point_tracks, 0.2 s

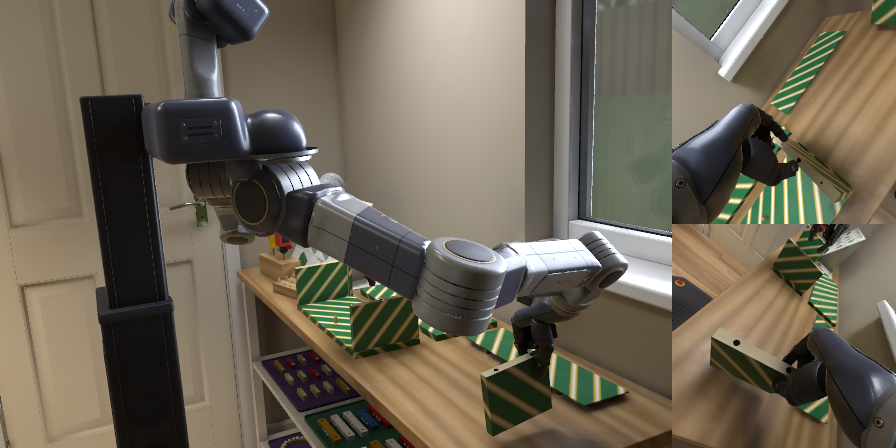R 333 241 1004, 7 98 20, -39 -16 91, 4, tips 15 32 124, 16 57 125, 6 45 63, -10 42 57, -22 42 52. L 106 127 1348, 6 98 20, -100 5 5, 19, tips 15 -23 125, 15 -70 126, 7 -44 74, -10 -40 65, -22 -39 59. Base. Camera 1330, -6 -98 -20
0: (531.8, 297.7, 0.980)
1: (536.9, 368.0, 0.993)
2: (527.2, 362.7, 1.015)
3: (0.015, 0.032, 0.124)
4: (0.016, 0.057, 0.125)
5: (0.006, 0.045, 0.063)
6: (-0.010, 0.042, 0.057)
7: (-0.022, 0.042, 0.052)
10: (379.3, 227.1, 1.325)
11: (373.2, 279.1, 1.349)
12: (390.2, 278.3, 1.348)
13: (0.015, -0.023, 0.125)
14: (0.015, -0.070, 0.126)
15: (0.007, -0.044, 0.074)
16: (-0.010, -0.040, 0.065)
17: (-0.022, -0.039, 0.059)
base: (0.000, 0.000, 0.000)

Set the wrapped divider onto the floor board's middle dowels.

0: (532.0, 286.0, 0.975)
1: (536.2, 356.3, 0.990)
2: (528.0, 352.1, 1.008)
3: (0.018, 0.060, 0.112)
4: (0.022, 0.029, 0.112)
6: (-0.011, 0.042, 0.056)
7: (-0.022, 0.041, 0.051)
10: (379.3, 227.2, 1.325)
11: (373.1, 279.2, 1.350)
12: (390.3, 278.4, 1.348)
15: (0.006, -0.044, 0.074)
16: (-0.010, -0.040, 0.066)
17: (-0.021, -0.039, 0.059)
